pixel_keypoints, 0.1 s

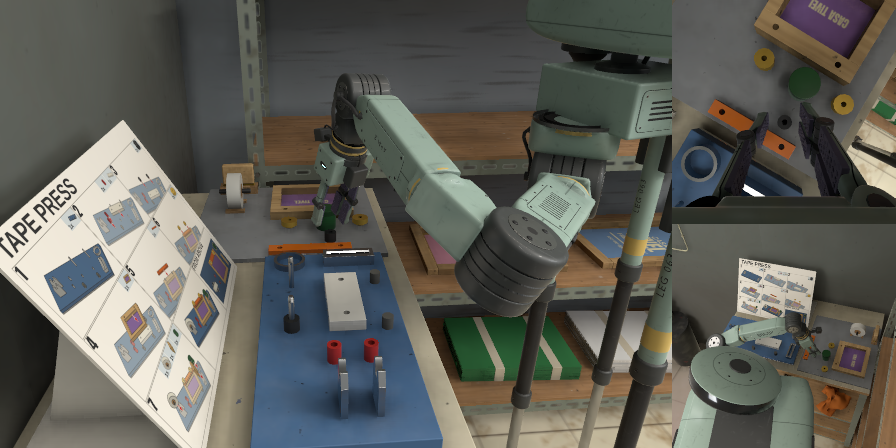R -12 -21 992, -21 71 67, 82 -24 52, 39. Base. Camera 1311, 0 -91 -42

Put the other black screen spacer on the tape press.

R507410503479491503506480503 B500500500
